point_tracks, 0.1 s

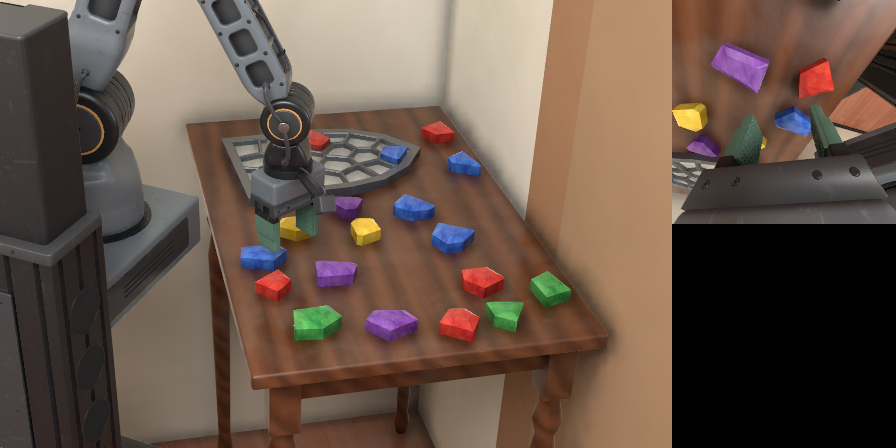R -69 11 1621, -2 86 51, -74 33 -59, 60. Base. Camera 1680, 3 -86 -50
0: (286.9, 157.1, 1.559)
1: (307.8, 221.7, 1.644)
2: (265.7, 240.3, 1.597)
base: (0.000, 0.000, 0.000)

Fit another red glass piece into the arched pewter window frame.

0: (273.6, 178.6, 1.536)
1: (297.2, 244.8, 1.617)
2: (250.7, 261.7, 1.575)
